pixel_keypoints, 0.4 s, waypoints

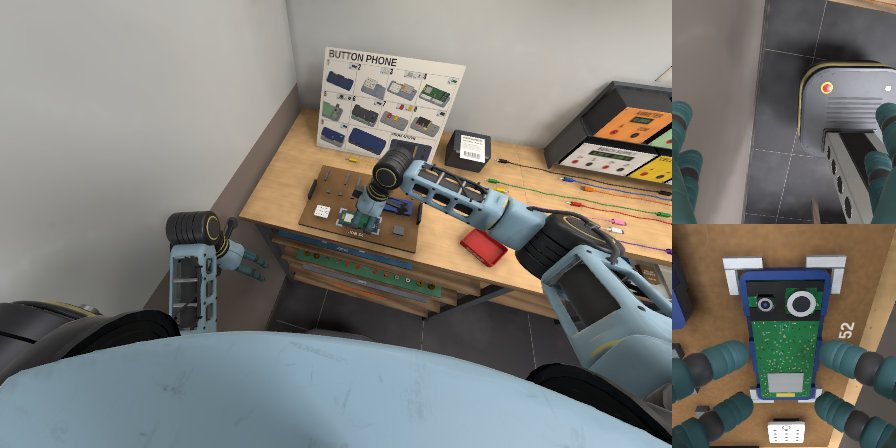R 71 -18 656, -22 44 87, -28 83 -48, 37, tips 19 -26 111, 19 27 111, -19 26 111, -19 -27 111. L -263 121 608, 0 51 86, 99 10 -6, 112, tips 19 66 131, 19 -66 131, -19 -66 131, -19 66 131. Base. Camera 1439, 0 -50 -86

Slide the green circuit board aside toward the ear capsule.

R538458504524481500521500506t500501499i500499500m500499500r500501498 L383538500426569500380561500 B500500500
